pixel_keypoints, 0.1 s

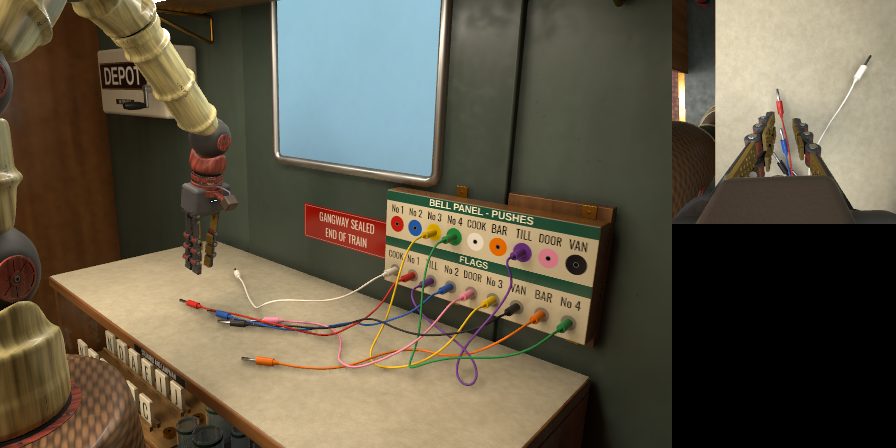R -297 80 1146, -16 91 38, 63 -20 75, 28. Base. Camera 486, 1 -97 -25

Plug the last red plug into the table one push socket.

R364492511350569508367561509 B500500500
